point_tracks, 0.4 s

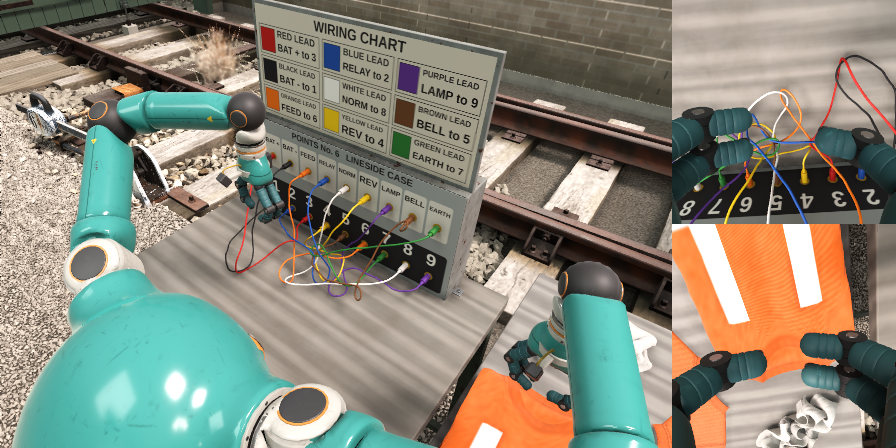R 328 270 751, -1 79 61, -66 -46 59, 21, tips 0 -20 129, 12 18 131, -12 19 130. L -167 -23 1010, 0 80 60, -67 -45 59, 40, tips 0 29 130, 12 -28 131, -12 -28 131. Base. Camera 1705, 1 -79 -62
0: (561.5, 343.1, 0.678)
1: (550.4, 399.1, 0.739)
2: (526.8, 381.7, 0.763)
3: (0.000, -0.020, 0.129)
4: (0.012, 0.018, 0.131)
5: (-0.012, 0.019, 0.130)
10: (252.1, 164.1, 0.938)
11: (250.3, 206.5, 1.028)
12: (266.2, 218.5, 0.993)
13: (0.000, 0.029, 0.130)
14: (0.012, -0.028, 0.131)
15: (-0.012, -0.028, 0.131)
base: (0.000, 0.000, 0.000)

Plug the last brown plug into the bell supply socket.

0: (561.5, 342.8, 0.678)
1: (550.4, 398.8, 0.739)
2: (526.9, 381.6, 0.763)
3: (0.000, -0.020, 0.130)
4: (0.012, 0.019, 0.131)
5: (-0.012, 0.019, 0.131)
10: (214.5, 160.4, 0.978)
11: (215.0, 201.0, 1.069)
12: (229.2, 212.8, 1.034)
13: (0.000, 0.030, 0.129)
